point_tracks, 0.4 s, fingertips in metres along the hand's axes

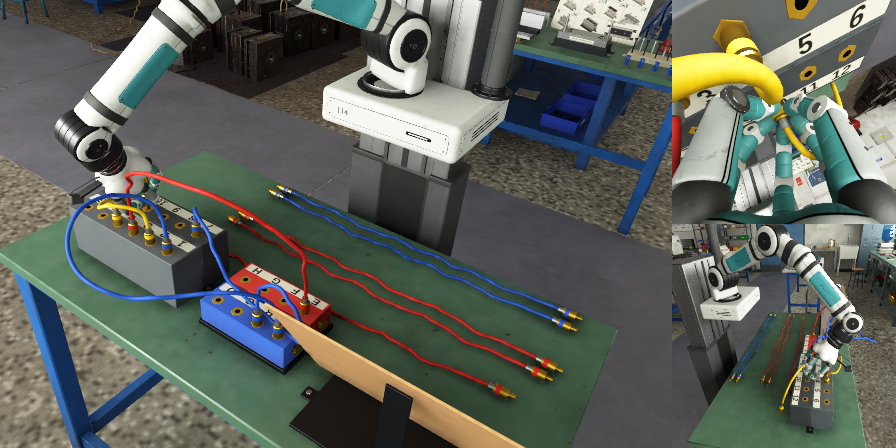R -394 -64 1187, 10 33 94, 31 -91 28, 12, tips 0 -19 144, 13 -6 147, 7 8 147, -7 9 145, -15 -6 148. Base. Camera 798, 6 -82 -57
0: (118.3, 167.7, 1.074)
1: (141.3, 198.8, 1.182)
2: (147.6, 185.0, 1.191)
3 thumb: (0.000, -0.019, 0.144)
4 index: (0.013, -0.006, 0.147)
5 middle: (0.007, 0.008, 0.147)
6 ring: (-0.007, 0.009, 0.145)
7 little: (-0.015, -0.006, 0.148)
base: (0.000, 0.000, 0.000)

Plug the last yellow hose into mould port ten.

0: (119.0, 169.5, 1.077)
1: (143.0, 197.8, 1.187)
2: (147.0, 189.1, 1.193)
3 thumb: (0.000, -0.015, 0.142)
4 index: (-0.003, 0.001, 0.137)
5 middle: (-0.004, -0.005, 0.137)
6 ring: (0.001, -0.002, 0.137)
7 little: (0.004, 0.001, 0.137)
